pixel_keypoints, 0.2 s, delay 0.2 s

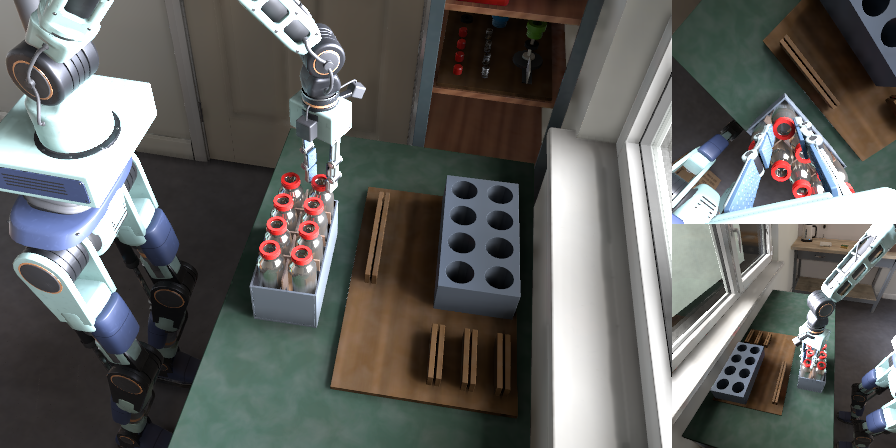R -28 -91 1292, -1 66 75, 81 44 -38, 36. Base. Camera 1101, 1 -66 -75

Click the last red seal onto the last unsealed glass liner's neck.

R484365508480432502488438513 B500500500
